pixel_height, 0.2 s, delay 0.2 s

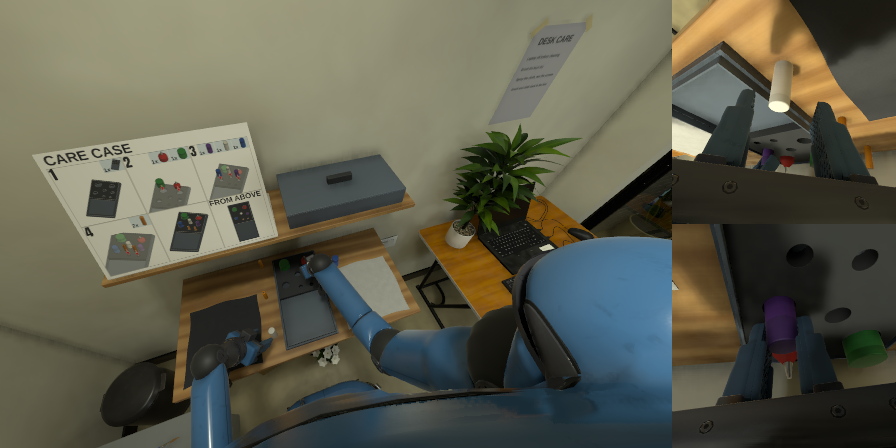R -107 854 478, -26 87 43, -86 -1 -52, 24. L -241 816 204, 24 86 44, -88 0 47, 48. Base. Camera 905, 0 77 64, 100 0 0

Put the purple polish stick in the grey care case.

R309268051500500500510 L265334071500500500501 B500500500
